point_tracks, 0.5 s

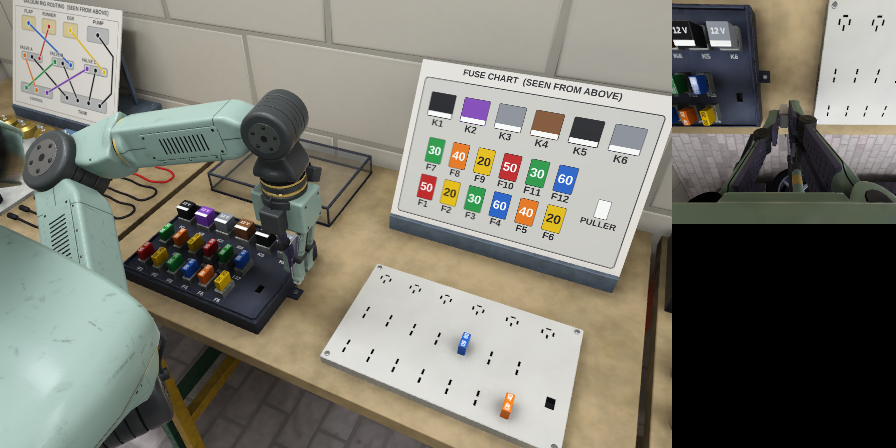R -62 62 791, 6 76 65, 89 26 -38, 11. Base. Camera 675, -5 -75 -65
0: (286.2, 202.2, 0.713)
1: (286.9, 259.4, 0.796)
2: (303.9, 265.1, 0.785)
base: (0.000, 0.000, 0.000)

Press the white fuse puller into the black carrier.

0: (241.5, 207.7, 0.768)
1: (248.7, 261.5, 0.850)
2: (258.6, 265.0, 0.843)
